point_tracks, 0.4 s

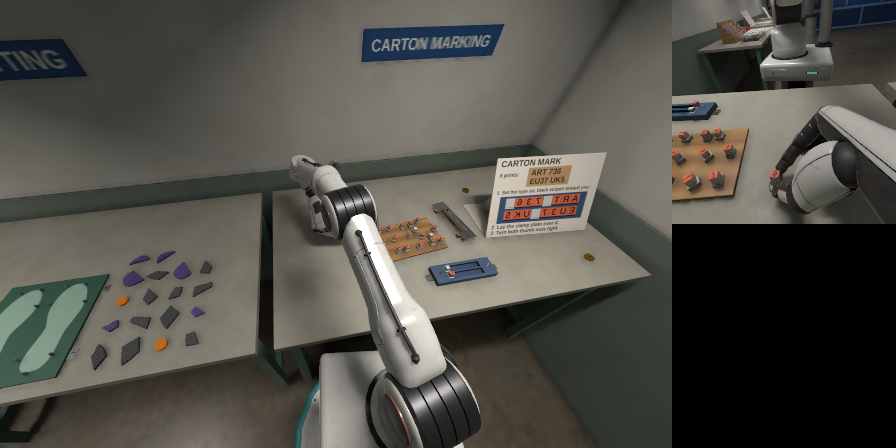R 52 31 902, 63 51 59, -4 78 -62, 0, tips 21 50 176, 23 80 178, 9 64 89, -14 60 80, -31 59 72. Base. Camera 728, 0 -67 -74
0: (328.3, 214.4, 0.832)
1: (348.6, 228.9, 0.909)
2: (348.6, 233.2, 0.896)
3: (0.021, 0.050, 0.176)
4: (0.023, 0.080, 0.178)
5: (0.009, 0.064, 0.089)
6: (-0.014, 0.060, 0.080)
7: (-0.031, 0.059, 0.072)
base: (0.000, 0.000, 0.000)

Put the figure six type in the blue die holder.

0: (328.4, 212.8, 0.827)
1: (348.8, 227.6, 0.904)
2: (348.8, 231.9, 0.891)
3: (0.022, 0.059, 0.174)
4: (0.024, 0.072, 0.175)
7: (-0.030, 0.059, 0.073)
